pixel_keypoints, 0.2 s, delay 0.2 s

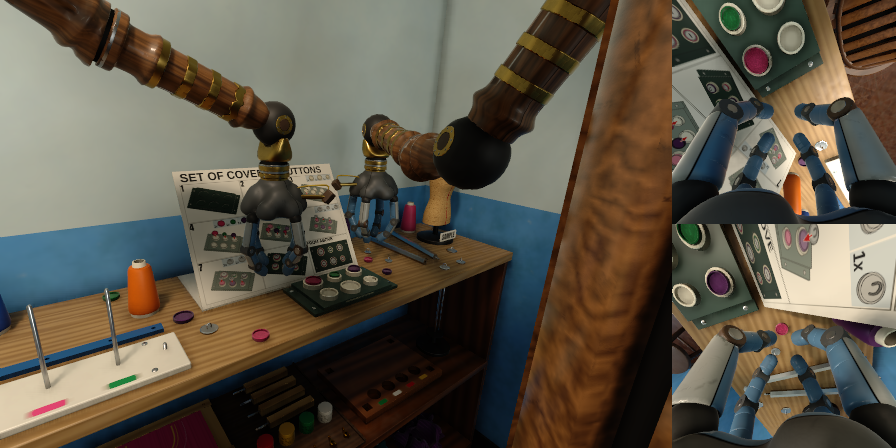R 98 28 993, -4 96 29, 43 -25 87, 36, tips 0 -28 179, 28 0 179, 0 28 179, -28 0 179. L -128 82 745, -4 95 29, 80 21 -57, 49, tips 0 34 179, 34 0 179, 0 -34 179, -34 0 179. Base. Camera 392, 4 -96 -29

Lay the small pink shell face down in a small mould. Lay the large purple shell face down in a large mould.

R536451499529518495537509503t500500500i500500500m500500500r500500500 L393479416403577413389561425t500500500i500500500m500500500r500500500 B500500500
